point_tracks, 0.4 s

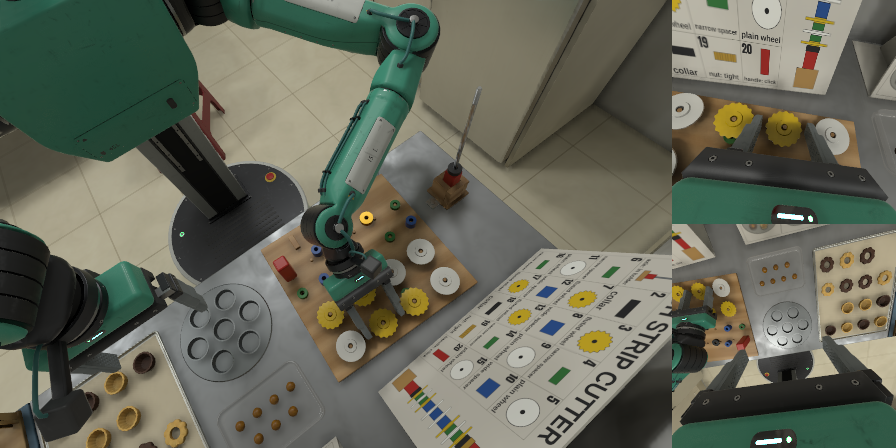R -221 132 427, 12 43 90, -81 56 -16, 110. L 85 176 644, 48 83 29, -83 54 -14, 63. Camera 1457, -13 -43 -90
0: (75.9, 311.1, 0.320)
1: (199.9, 299.1, 0.437)
2: (104.6, 364.4, 0.417)
10: (350.2, 267.0, 0.609)
11: (362.6, 331.8, 0.638)
12: (399.3, 305.9, 0.649)

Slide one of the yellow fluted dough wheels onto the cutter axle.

0: (75.7, 310.8, 0.320)
1: (199.8, 298.9, 0.437)
2: (104.5, 364.2, 0.417)
10: (351.1, 268.4, 0.610)
11: (363.5, 333.1, 0.638)
12: (400.1, 307.1, 0.650)
